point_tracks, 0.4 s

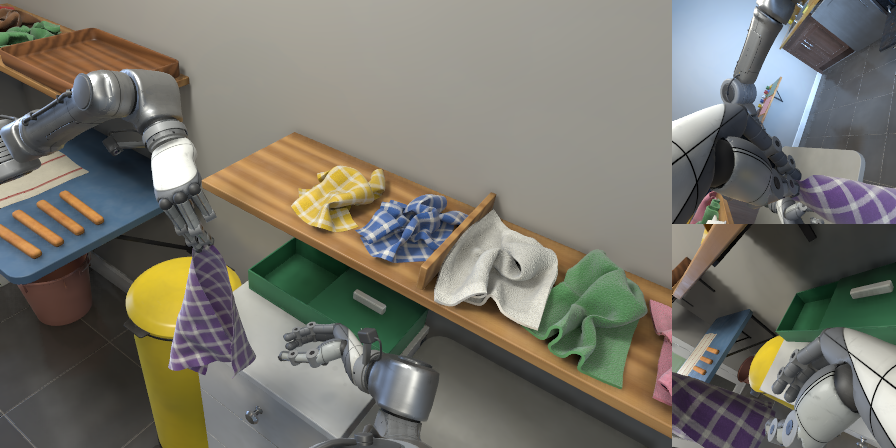R -78 212 890, -96 14 22, 17 -33 93, 26, tips 15 30 134, 26 71 135, 7 72 135, -11 43 71. L -204 23 790, 36 82 45, -22 -39 89, 0, tips 18 -45 135, 25 -56 136, 7 -52 136, -11 -46 60. Base. Camera 1637, 7 -80 -60
0: (357.7, 340.5, 0.864)
1: (285.8, 354.6, 0.869)
2: (292.4, 339.9, 0.912)
3: (0.015, 0.030, 0.134)
4: (0.026, 0.071, 0.135)
5: (0.007, 0.072, 0.135)
6: (-0.011, 0.043, 0.071)
10: (160.4, 169.3, 0.736)
11: (200.5, 235.2, 0.799)
12: (200.4, 240.7, 0.781)
13: (0.018, -0.045, 0.135)
14: (0.025, -0.056, 0.136)
15: (0.007, -0.052, 0.136)
16: (-0.011, -0.046, 0.060)
base: (0.000, 0.000, 0.000)

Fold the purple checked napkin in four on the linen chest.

0: (357.3, 338.6, 0.865)
1: (285.5, 353.6, 0.869)
2: (291.7, 339.1, 0.912)
5: (0.007, 0.071, 0.135)
10: (159.3, 169.4, 0.736)
11: (199.5, 235.5, 0.798)
12: (199.2, 241.1, 0.780)
13: (0.021, -0.069, 0.125)
14: (0.022, -0.044, 0.131)
15: (0.005, -0.041, 0.130)
